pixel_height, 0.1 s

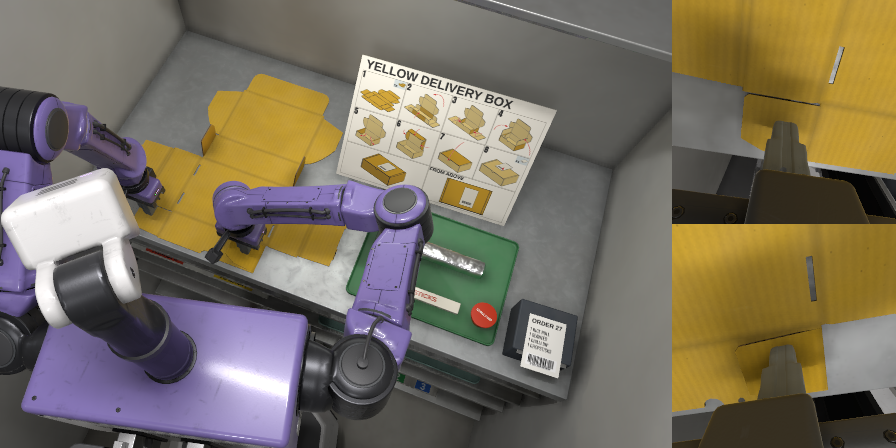R -169 1166 488, -1 100 1, 93 1 -36, 0. L -391 1144 572, 0 100 0, 93 0 -36, 0. Base. Camera 1186, 3 91 42, 100 -3 0

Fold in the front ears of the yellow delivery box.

R247247012499500499500 L130202027500500500500 B500500500
